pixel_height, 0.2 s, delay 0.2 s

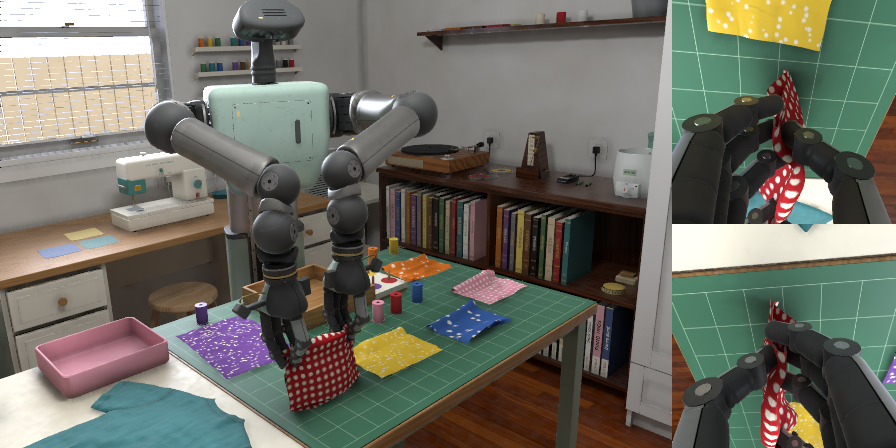R -101 516 988, 5 100 2, -67 2 74, 0, tips 0 -13 145, 23 -5 144, 0 4 148, -23 -5 145. L 4 516 1072, -3 100 -6, 68 -3 -73, 0, tips 0 6 145, 23 -10 145, 0 -10 148, -23 5 145. Base. Camera 624, -1 27 96, 100 4 0

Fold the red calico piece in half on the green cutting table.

R281359088501500501500t500509496i500500500m500491496r500499499 L338336089500500501500t500490495i500500499m500510496r500500500 B500500500
